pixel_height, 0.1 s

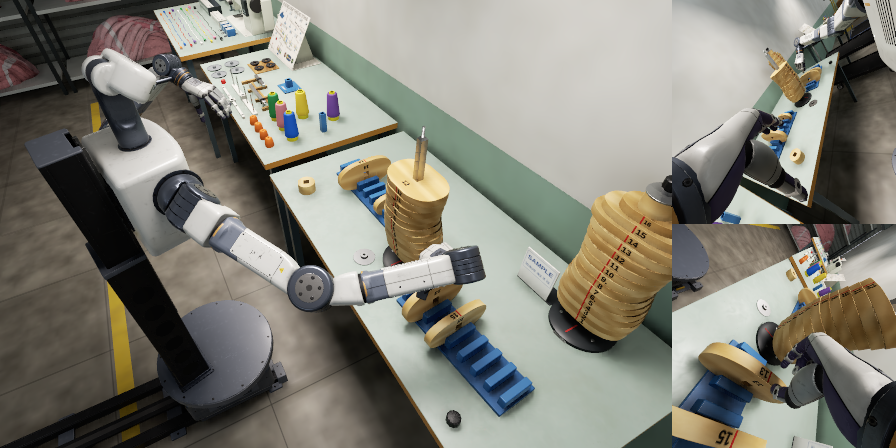R 213 836 666, 25 95 19, -50 -4 87, 16, tips 15 25 125, 15 69 125, 6 44 74, -10 40 66, -22 39 59. L -459 664 1252, 30 94 -17, -82 34 46, 96, tips 15 12 123, 21 -106 124, 4 -106 125, -13 -107 122, -28 -104 102. Base. Camera 998, -4 69 72, 100 6 0

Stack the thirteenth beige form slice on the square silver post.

R436277157495498500499t500500500i500500500m500500500r500500499l500500499 L212116334 B500500500
